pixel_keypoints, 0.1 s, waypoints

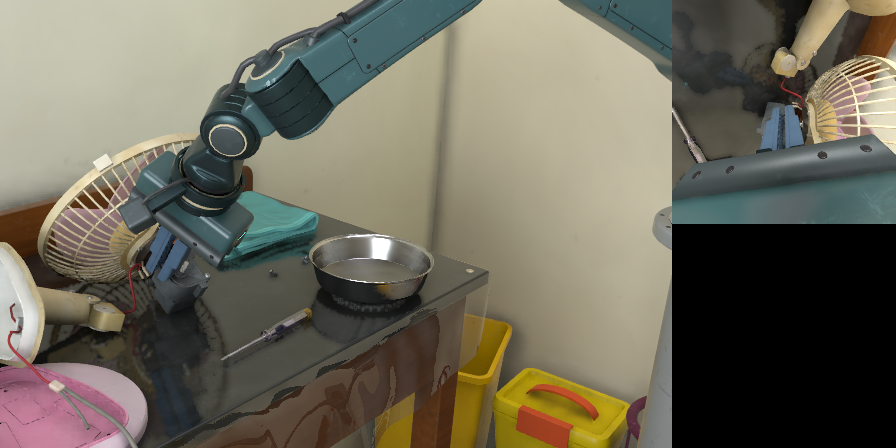R -183 43 880, -43 61 66, -80 -60 3, 5. Camera 426, 4 -94 -35

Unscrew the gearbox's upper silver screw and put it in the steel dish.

R363449501335571498317542503
